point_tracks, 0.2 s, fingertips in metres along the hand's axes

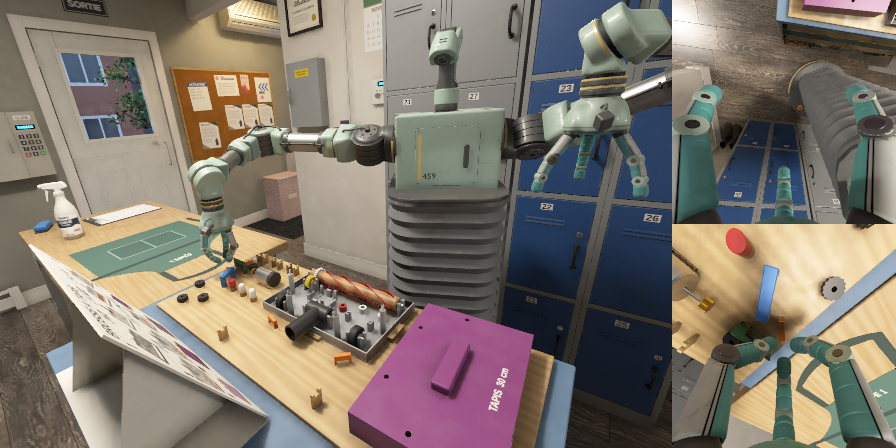R -331 98 921, 7 94 34, -90 -8 42, 18, tips 0 -17 146, 14 8 146, -15 9 146. L 460 -76 578, 8 94 34, -100 6 6, 142, tips 0 82 147, 71 -41 147, -71 -41 147. Base. Camera 445, -7 -94 -34
0: (214.7, 217.8, 0.880)
1: (227.9, 256.9, 0.913)
2: (218.2, 255.2, 0.929)
3 thumb: (0.000, -0.017, 0.146)
4 index: (0.014, 0.008, 0.146)
5 middle: (-0.015, 0.009, 0.146)
10: (595.8, 113.6, 0.538)
11: (537.3, 184.7, 0.583)
12: (628.3, 178.9, 0.574)
13 thumb: (0.000, 0.082, 0.147)
14 index: (0.071, -0.041, 0.147)
15 middle: (-0.071, -0.041, 0.147)
base: (0.000, 0.000, 0.000)

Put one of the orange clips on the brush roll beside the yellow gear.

0: (216.1, 221.1, 0.882)
1: (229.2, 260.0, 0.915)
2: (219.4, 258.3, 0.931)
4 index: (0.015, 0.009, 0.146)
5 middle: (-0.016, 0.009, 0.146)
10: (595.8, 113.6, 0.538)
11: (537.2, 184.7, 0.583)
12: (628.3, 178.9, 0.574)
